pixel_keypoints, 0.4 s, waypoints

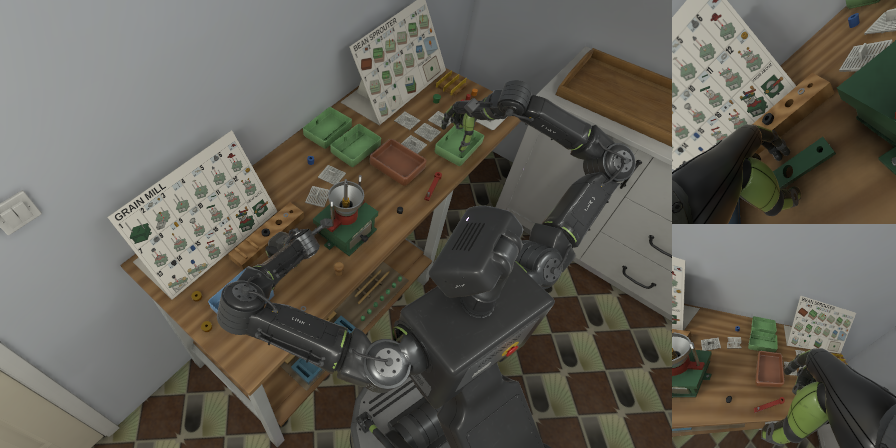R 318 -239 1360, -22 66 72, -40 -74 55, 53, tips 15 0 125, 15 92 125, 7 44 74, -10 40 66, -21 39 60. L -145 99 1500, 1 59 81, 72 56 -42, 46, tips 15 -16 124, 24 -77 125, 6 -77 125, -10 -41 66, -21 -39 60. Base. Camera 1287, -1 -59 -81

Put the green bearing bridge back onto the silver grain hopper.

R634312500624381498608354502t500499500i500500500m500500501r500500500l500500500 L447515500456555502446541498t500492500i500507500m500508500r500500499l501500499 B500500500
